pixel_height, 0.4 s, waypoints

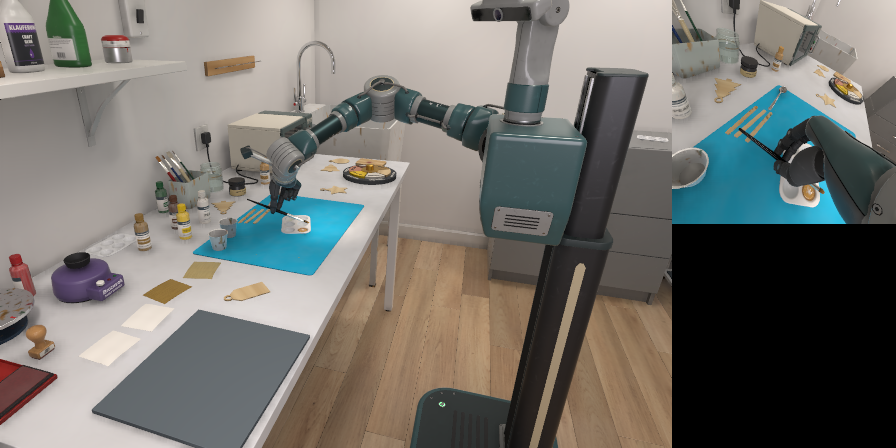R -171 480 1172, -26 96 5, 14 -2 99, 4, tips 15 38 124, 24 57 125, 6 56 125, -10 41 57, -22 41 51. Base. Camera 554, 0 41 91, 100 -1 0

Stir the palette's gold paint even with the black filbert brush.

R281195109508502545496t501516494i498493497m500491496r500500500l500501499 B500500500
